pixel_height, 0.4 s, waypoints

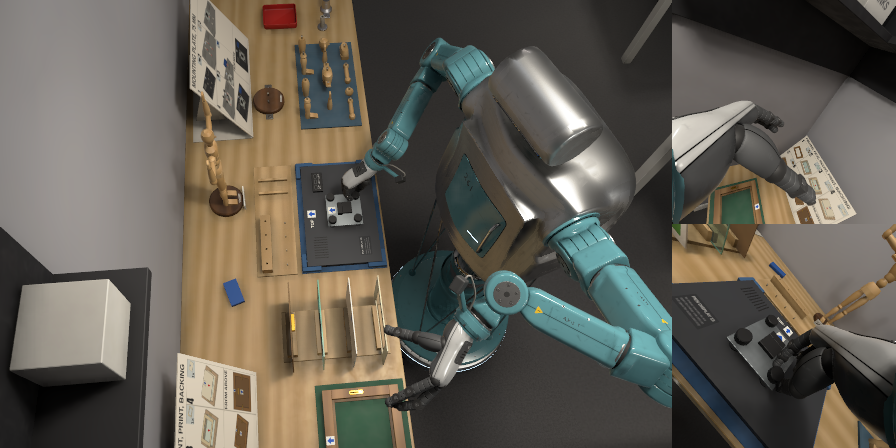R 94 1536 863, 2 100 1, -96 2 -29, 2, tips 5 35 124, 25 61 125, 7 44 70. L 118 982 225, -87 49 4, -1 -11 99, 96, tips 15 12 123, 21 -106 124, 4 -106 125. Base. Camera 1591, 2 90 44, 100 -3 0

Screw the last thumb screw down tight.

R355193055500500500498t515510496i493488495m500500500 L392365608500500500500 B500500500
